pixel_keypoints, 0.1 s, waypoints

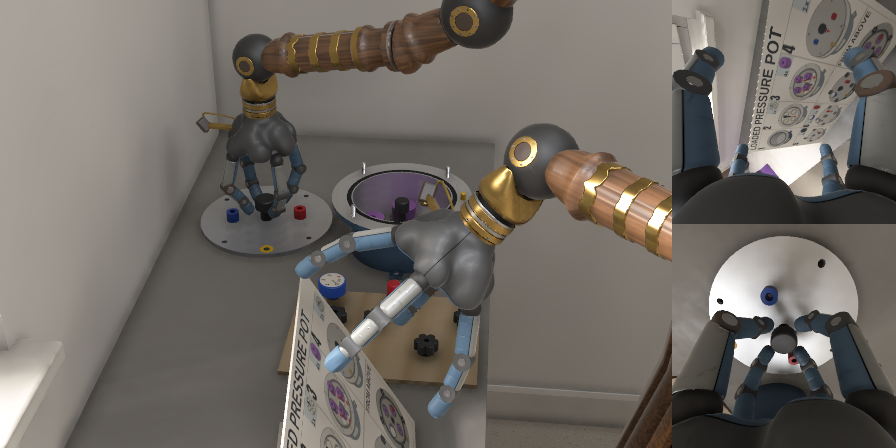R -130 -43 2056, 2 85 53, 87 -28 41, 49, tips 0 -33 179, 34 0 179, 0 35 178, -34 0 179. L 43 128 1298, -63 69 36, 37 -14 92, 195, tips 0 110 179, 110 0 179, 0 -110 179, -110 0 179. Base. Camera 1078, -2 -85 -52

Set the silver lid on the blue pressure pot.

R426377500416470501442458499t500508500i491500500m500493500r508500500 L604559499565633500503699500r500500500 B500500500
